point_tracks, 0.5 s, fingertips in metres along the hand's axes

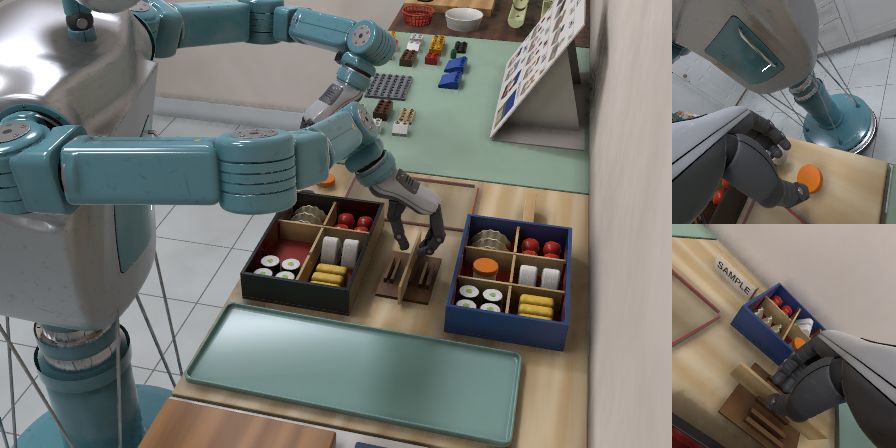R 125 32 1280, 1 84 55, 96 15 -24, 14, tips 15 32 124, 21 61 126, 4 61 125. L -24 -132 1503, 0 83 55, 76 -36 54, 48, tips 15 -15 125, 21 -79 126, 4 -78 125. Base. Camera 1590, -1 -83 -55
0: (416.2, 178.1, 1.214)
1: (402.5, 241.5, 1.284)
2: (423.4, 244.7, 1.276)
3 thumb: (0.015, 0.032, 0.124)
4 index: (0.021, 0.061, 0.126)
5 middle: (0.004, 0.061, 0.125)
10: (321.3, 93.7, 1.436)
11: (335.9, 147.1, 1.521)
12: (307.9, 158.4, 1.484)
13 thumb: (0.015, -0.015, 0.125)
14 index: (0.021, -0.079, 0.126)
15 middle: (0.004, -0.078, 0.125)
base: (0.000, 0.000, 0.000)

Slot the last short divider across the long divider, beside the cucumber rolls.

0: (416.2, 181.8, 1.217)
1: (404.8, 245.0, 1.287)
2: (420.7, 247.6, 1.280)
3 thumb: (0.015, 0.036, 0.124)
4 index: (0.021, 0.056, 0.126)
5 middle: (0.004, 0.056, 0.125)
10: (321.3, 93.7, 1.436)
11: (335.9, 147.0, 1.521)
12: (307.9, 158.4, 1.484)
